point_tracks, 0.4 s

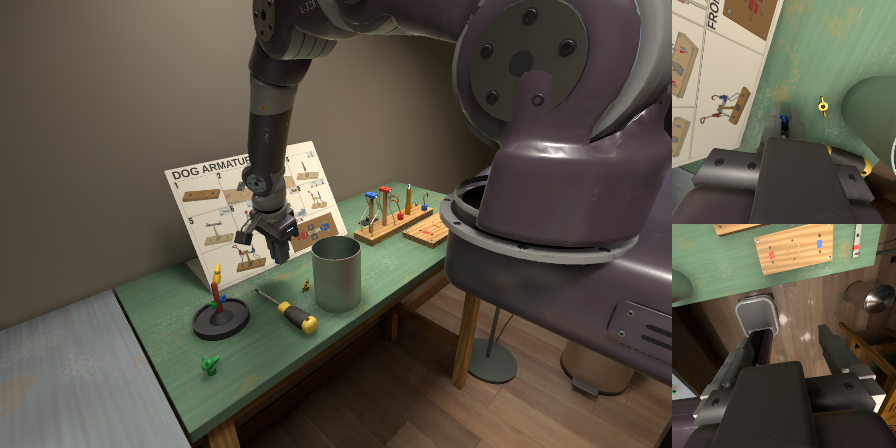R 345 -241 744, 4 90 43, 74 -32 59, 94. L -128 70 759, 1 73 68, 78 42 -47, 13. Base. Camera 466, -4 -90 -43
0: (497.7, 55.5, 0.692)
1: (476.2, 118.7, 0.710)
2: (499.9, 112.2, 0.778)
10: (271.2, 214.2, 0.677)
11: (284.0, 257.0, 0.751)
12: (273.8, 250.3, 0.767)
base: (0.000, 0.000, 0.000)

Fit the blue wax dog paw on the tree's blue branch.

0: (497.9, 55.5, 0.692)
1: (476.4, 118.7, 0.710)
2: (500.0, 112.2, 0.778)
10: (261.3, 216.2, 0.649)
11: (268.5, 262.9, 0.717)
12: (264.5, 257.4, 0.729)
